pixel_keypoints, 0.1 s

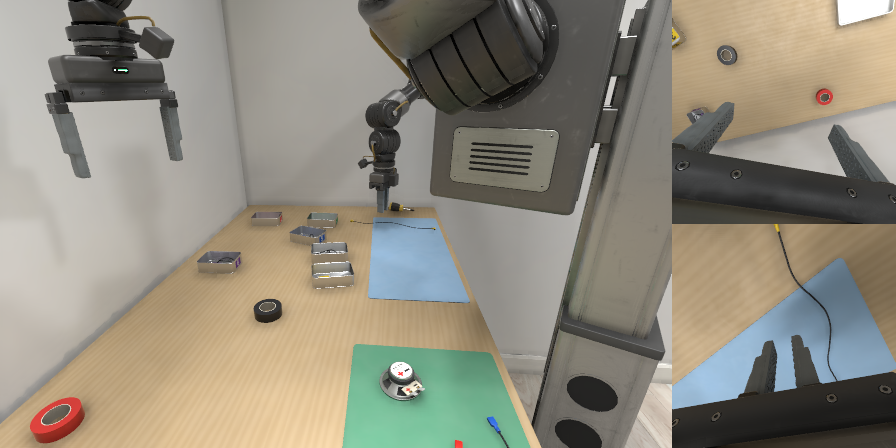R 150 -53 1107, 2 93 36, 52 -32 79, 19. L -270 -86 456, 3 93 36, -58 31 -75, 110. Base. Camera 433, -3 -93 -36

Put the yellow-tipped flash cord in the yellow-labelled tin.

R553420536551476534554471534 L273254500 B500500500
